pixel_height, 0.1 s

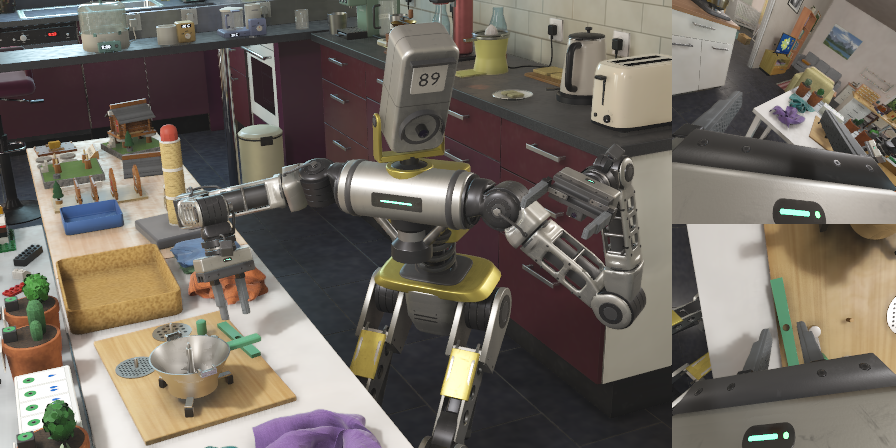R -242 800 1634, 18 94 -29, -85 0 -53, 36. L 355 552 1445, -66 12 -74, -74 -27 62, 110. Base. Camera 878, -2 36 93, 100 5 0

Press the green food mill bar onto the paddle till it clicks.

R234310078500500500500 B500500500
